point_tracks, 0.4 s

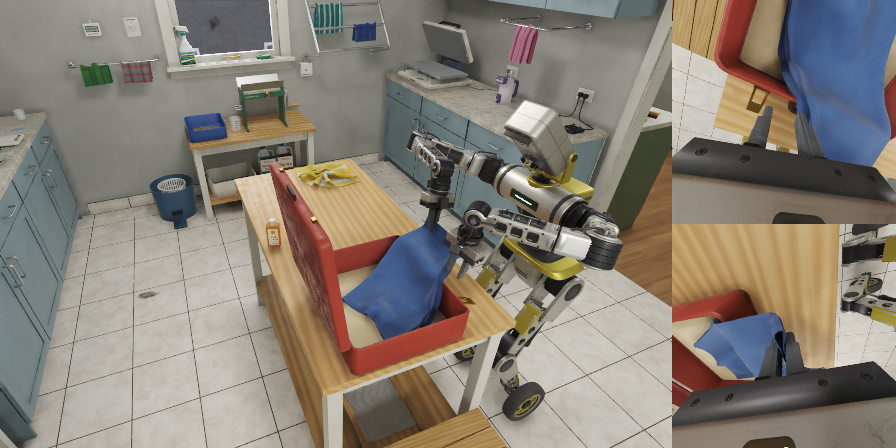R 343 6 1459, -12 94 32, 92 -2 39, 7. L 356 139 1217, -11 79 61, -57 -55 61, 32. Base. Camera 1818, -1 -83 -56
0: (437.6, 192.2, 1.420)
1: (427.8, 224.7, 1.454)
2: (434.1, 224.5, 1.464)
10: (466.6, 238.9, 1.144)
11: (447.9, 264.2, 1.233)
12: (461.0, 275.0, 1.201)
base: (0.000, 0.000, 0.000)

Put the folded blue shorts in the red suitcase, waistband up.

0: (437.6, 192.2, 1.420)
1: (427.8, 224.6, 1.453)
2: (434.3, 224.4, 1.464)
10: (488.1, 237.7, 1.160)
11: (455.7, 257.9, 1.244)
12: (476.9, 272.4, 1.226)
